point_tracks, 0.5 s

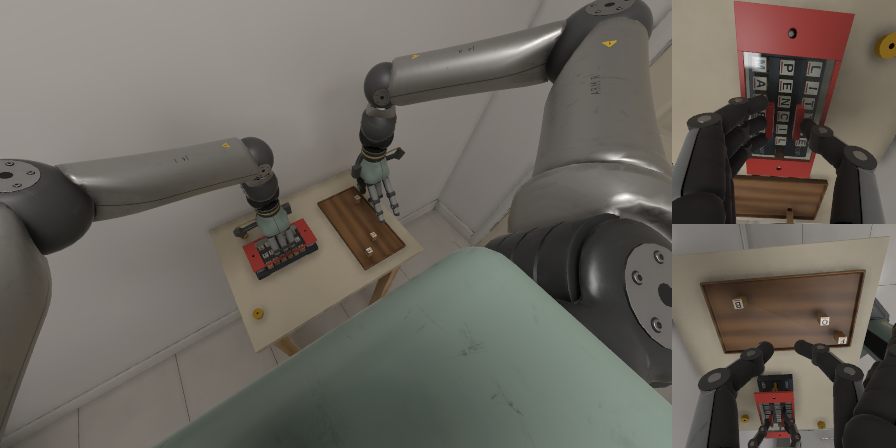R 90 -87 718, 0 55 84, 53 71 -47, 21, tips 0 -20 145, 23 102 129, 0 19 147, -23 99 133. L -165 46 718, -1 57 82, -52 -70 48, 33, tips 0 26 145, 23 -25 146, 0 -25 147, -23 -24 147. Base. Head -31 56. Camera 1499, 0 -56 -83
0: (371.0, 161.8, 0.618)
1: (362.0, 188.5, 0.728)
2: (370.3, 197.7, 0.709)
3: (0.000, -0.020, 0.145)
4: (0.023, 0.102, 0.129)
5: (0.000, 0.019, 0.147)
6: (-0.023, 0.099, 0.133)
10: (269.6, 214.2, 0.619)
11: (274.5, 232.2, 0.731)
12: (282.1, 245.6, 0.705)
13: (0.000, 0.026, 0.145)
14: (0.023, -0.025, 0.146)
15: (0.000, -0.025, 0.147)
16: (-0.023, -0.024, 0.147)
base: (0.000, 0.000, 0.000)
head: (-0.548, 0.972)

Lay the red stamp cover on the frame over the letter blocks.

0: (371.1, 161.8, 0.618)
1: (362.1, 188.6, 0.727)
2: (370.3, 197.7, 0.708)
4: (0.023, 0.103, 0.130)
5: (0.000, 0.018, 0.147)
6: (-0.023, 0.103, 0.129)
10: (270.3, 215.9, 0.624)
11: (276.1, 235.3, 0.732)
12: (281.6, 245.0, 0.713)
13: (0.000, 0.004, 0.137)
14: (0.023, -0.013, 0.143)
15: (0.000, -0.012, 0.143)
16: (-0.023, -0.013, 0.144)
